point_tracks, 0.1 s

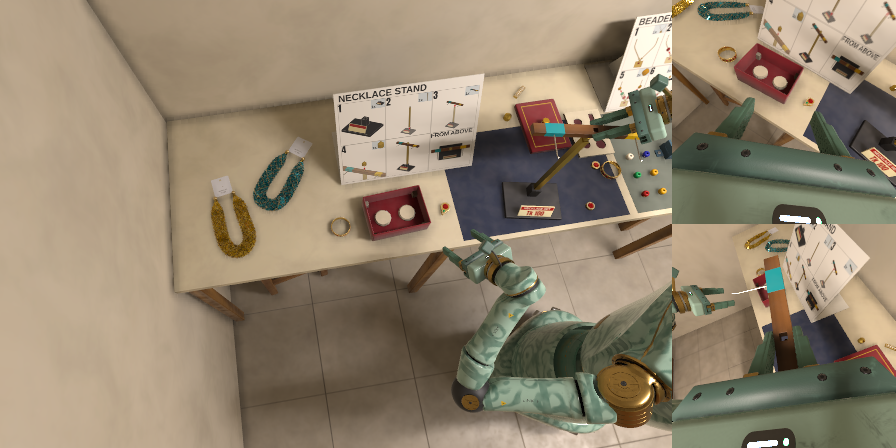R 608 -219 1044, -76 20 62, 3 -94 35, 26. L 319 48 1145, -41 -42 81, 85 -49 18, 79. Base. Camera 2109, 0 -33 -94
0: (659.0, 110.2, 0.969)
1: (598.4, 137.3, 1.036)
2: (595.1, 120.3, 1.052)
10: (493.1, 265.4, 1.048)
11: (475.7, 232.4, 1.154)
12: (444.6, 251.8, 1.136)
base: (0.000, 0.000, 0.000)

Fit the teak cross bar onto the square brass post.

0: (655.8, 111.8, 0.978)
1: (595.0, 133.8, 1.049)
2: (593.6, 126.4, 1.056)
10: (493.2, 265.4, 1.048)
11: (475.7, 232.4, 1.154)
12: (444.7, 251.8, 1.136)
